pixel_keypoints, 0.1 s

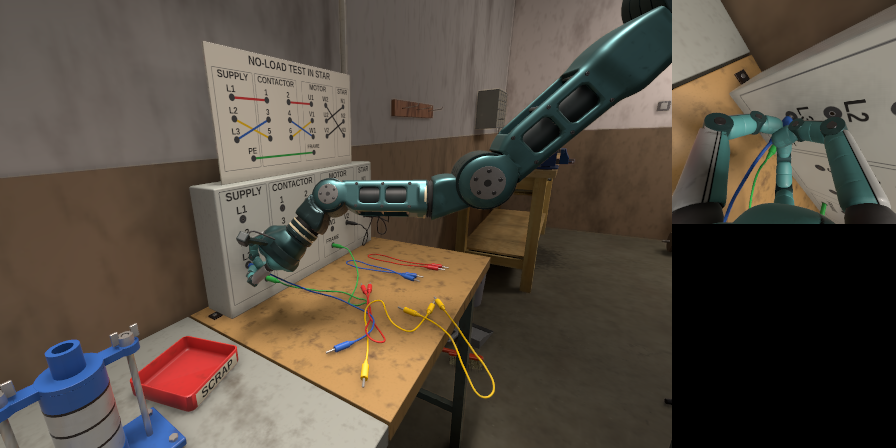R -181 92 689, -68 40 61, 22 -68 70, 5, tips 0 -11 138, -4 -3 126, -14 8 138. Base. Camera 381, -4 -96 -27

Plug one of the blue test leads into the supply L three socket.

R448532502415566505418556499t499521478i507505513m525481465 B500500500
